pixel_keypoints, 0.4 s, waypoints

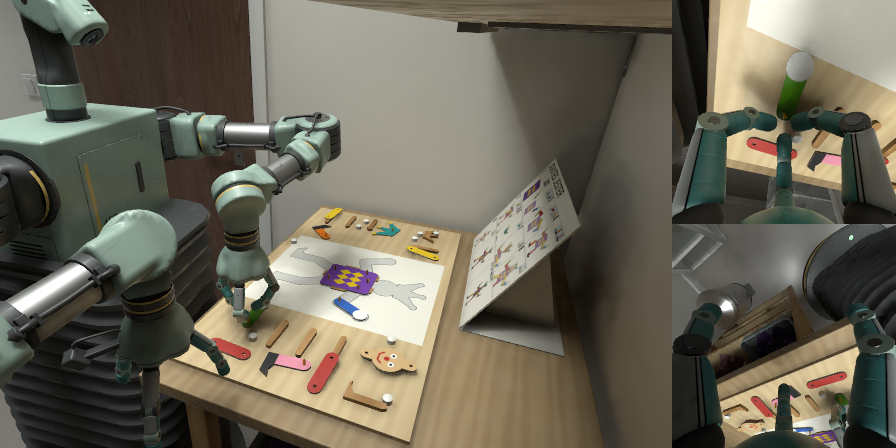R -236 238 583, -3 90 44, -14 -44 89, 142, tips 0 -82 147, 71 41 147, -71 41 147. L -172 169 799, -4 90 43, 87 -19 46, 18, tips 0 17 132, 15 -9 132, -15 -8 132. Base. Camera 547, 4 -90 -44

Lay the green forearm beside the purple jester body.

R319650500319829500343689500 L409567514420641511404649515i500500500m500500500 B500500500
